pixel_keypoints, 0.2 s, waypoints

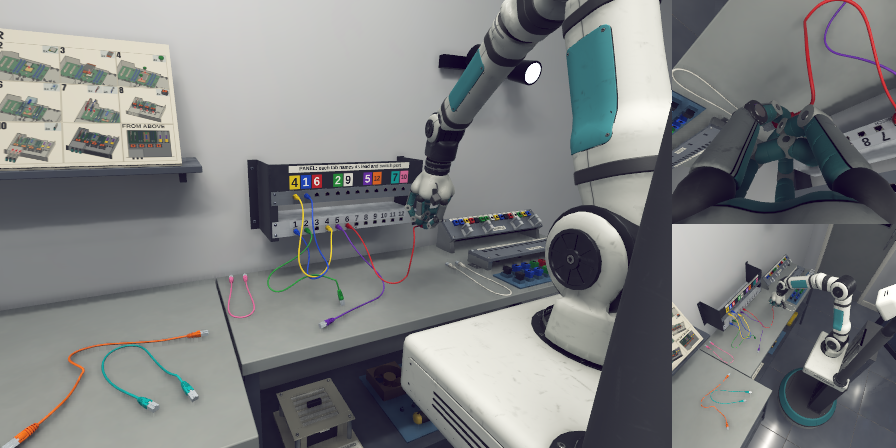R 234 4 919, -5 87 48, -41 -46 79, 7, tips 0 -2 140, -14 5 114, 5 13 139, -9 17 142, 21 7 89. Base. Camera 1308, 2 -96 -27

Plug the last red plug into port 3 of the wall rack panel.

R566412470561479482554476465t500517486i496502493m495487491r502487494l499500504 B499500500
